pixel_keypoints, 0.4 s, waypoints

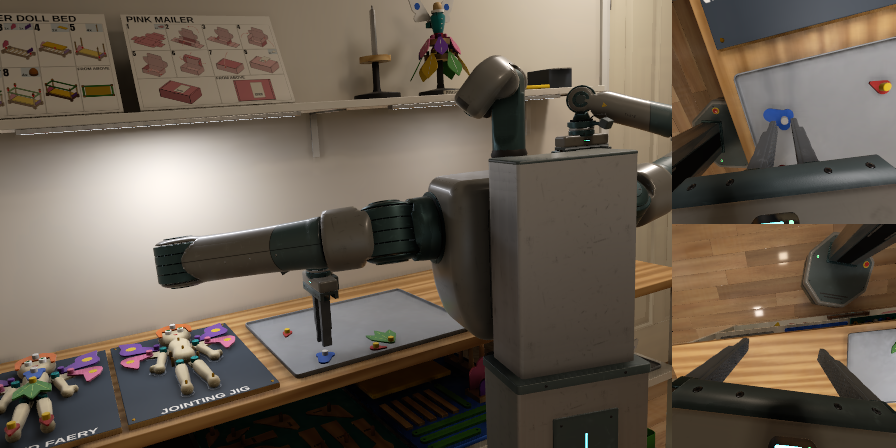R 664 -74 1503, 8 98 18, -98 11 -18, 128. L -29 286 1387, 8 98 18, -37 -14 92, 26. Base. Camera 1356, -8 -98 -18

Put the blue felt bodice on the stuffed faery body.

R742392500 L484619505484682505491691505 B500500500
